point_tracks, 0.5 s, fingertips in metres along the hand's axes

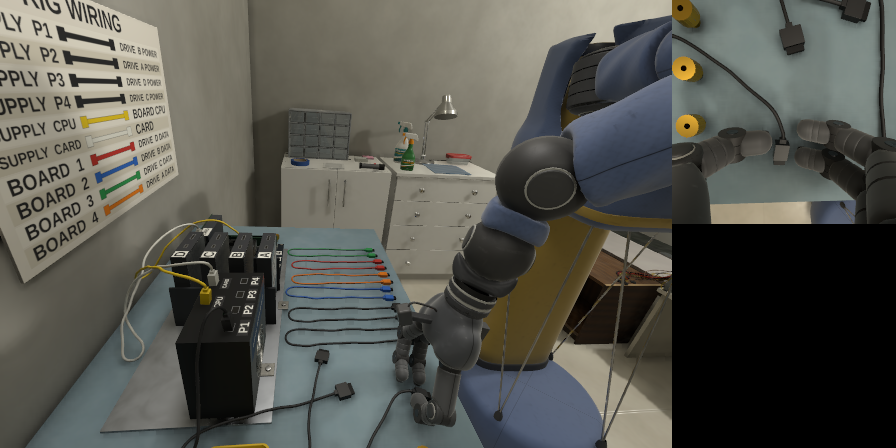R 118 261 468, -30 87 38, -2 -40 91, 23, tips 0 -23 159, 15 22 160, -15 22 160. Base. Camera 1231, 7 -91 -41
0: (444.8, 334.2, 0.422)
1: (414.5, 403.8, 0.448)
2: (407.7, 378.6, 0.487)
3 thumb: (0.000, -0.023, 0.159)
4 index: (0.015, 0.022, 0.160)
5 middle: (-0.015, 0.022, 0.160)
base: (0.000, 0.000, 0.000)

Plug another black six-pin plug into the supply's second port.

0: (444.7, 335.5, 0.423)
1: (413.6, 401.5, 0.454)
2: (408.5, 382.4, 0.484)
3 thumb: (0.000, -0.017, 0.159)
4 index: (0.015, 0.017, 0.160)
5 middle: (-0.015, 0.017, 0.160)
base: (0.000, 0.000, -0.001)
